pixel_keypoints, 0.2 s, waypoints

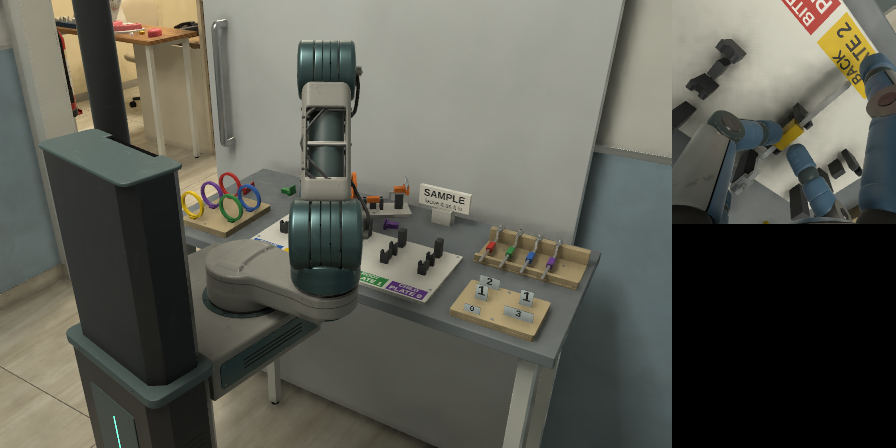R -32 -7 1402, -4 87 49, -85 -28 44, 13, tips 0 -15 156, 97 0 156, 0 17 157, -97 0 156. Base. Camera 682, 1 -89 -45

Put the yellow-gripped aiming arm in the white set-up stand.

R491408491496484490481477492t500499500i507500496m500501500r493500496 B500500500
